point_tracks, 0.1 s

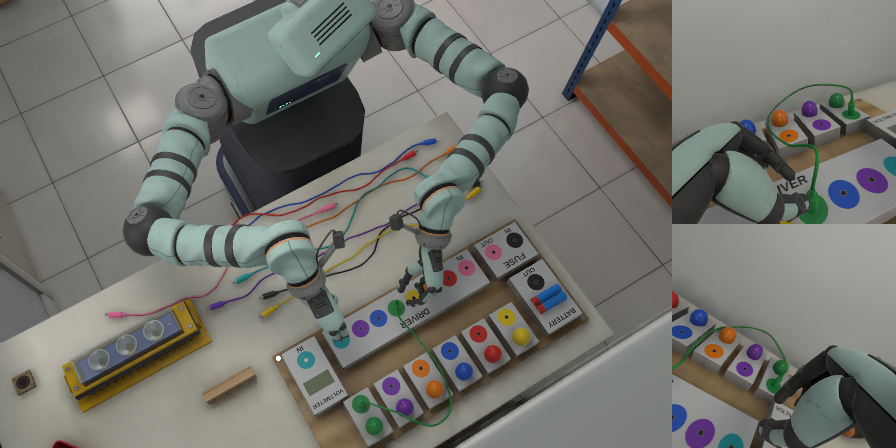R 7 174 1205, 21 34 92, 35 85 -40, 10, tips 13 23 104, 13 55 105, 6 37 62. L 134 135 1294, -51 57 64, -51 -80 32, 8, tips 13 -24 105, 14 -53 105, 6 -37 54. Base. Camera 2180, -1 -39 -92
0: (323.5, 306.6, 1.095)
1: (336.2, 314.3, 1.211)
2: (342.2, 329.9, 1.199)
3: (0.013, 0.023, 0.104)
4: (0.013, 0.055, 0.105)
5: (0.006, 0.037, 0.062)
10: (445.2, 260.0, 1.218)
11: (402.1, 288.1, 1.299)
12: (410.1, 300.6, 1.290)
13: (0.013, -0.024, 0.105)
14: (0.014, -0.053, 0.105)
15: (0.006, -0.037, 0.054)
base: (0.000, 0.000, 0.000)

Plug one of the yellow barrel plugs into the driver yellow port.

0: (322.8, 299.1, 1.100)
1: (328.4, 310.5, 1.216)
2: (334.4, 326.0, 1.204)
10: (447.9, 251.4, 1.179)
11: (406.5, 279.6, 1.267)
12: (415.5, 293.0, 1.257)
13: (0.013, -0.023, 0.105)
14: (0.013, -0.054, 0.106)
15: (0.006, -0.037, 0.059)
